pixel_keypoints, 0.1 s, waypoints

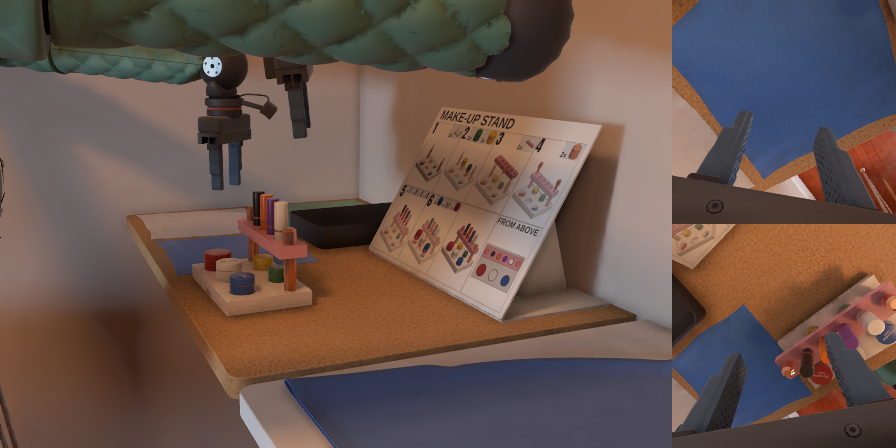R -53 -154 1159, 10 94 32, -4 32 -95, 65. L -202 -79 1374, -1 98 22, -39 20 -90, 50. Base. Camera 354, 0 -98 -22

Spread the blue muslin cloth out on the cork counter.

R458245520472353514460367520 L396339514386439517407432510 B500500500
